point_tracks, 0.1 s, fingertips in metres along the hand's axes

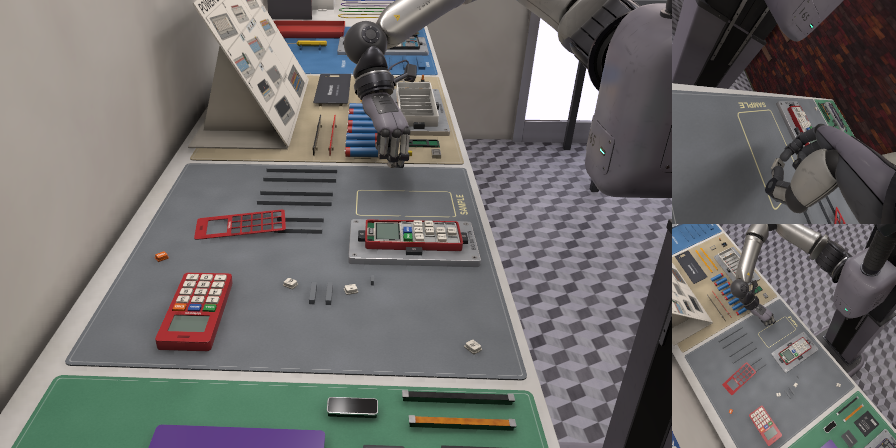R 91 -94 1019, -1 89 46, 34 44 -83, 4, tips 15 27 91, 15 50 92, 5 37 56, -8 35 50. Base. Camera 473, -1 -87 -50
0: (394.9, 91.9, 0.963)
1: (388.3, 162.1, 1.028)
2: (394.2, 167.3, 1.009)
3 thumb: (0.015, 0.027, 0.091)
4 index: (0.015, 0.050, 0.092)
5 middle: (0.005, 0.037, 0.056)
6 ring: (-0.008, 0.035, 0.050)
base: (0.000, 0.000, 0.000)

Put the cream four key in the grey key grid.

0: (398.2, 97.3, 0.942)
1: (391.4, 170.7, 1.001)
2: (401.1, 173.8, 0.988)
3 thumb: (0.015, 0.030, 0.090)
4 index: (0.015, 0.048, 0.091)
5 middle: (0.005, 0.037, 0.057)
